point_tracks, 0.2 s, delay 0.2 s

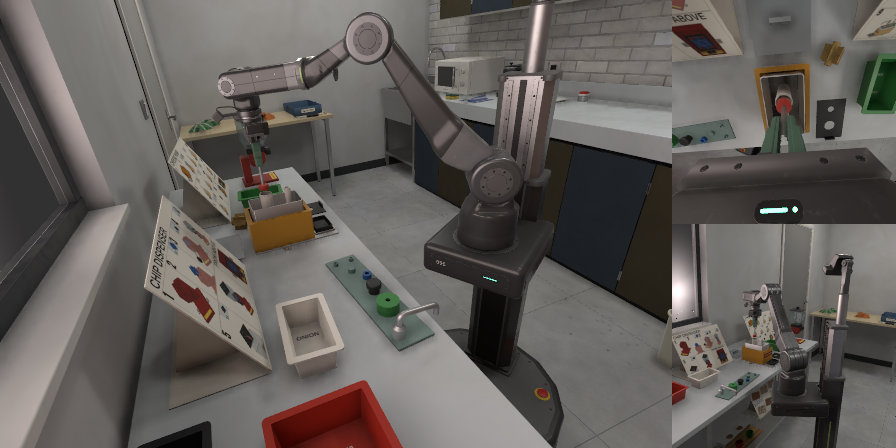R -231 -187 1056, 9 89 45, -35 -40 85, 9. Base. Camera 564, -9 -89 -45
0: (249.8, 119.9, 1.001)
1: (258.6, 161.9, 1.044)
2: (257.1, 159.5, 1.068)
base: (0.000, 0.000, 0.000)

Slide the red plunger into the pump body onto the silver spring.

0: (251.6, 127.9, 1.011)
1: (260.0, 168.8, 1.057)
2: (258.9, 167.0, 1.074)
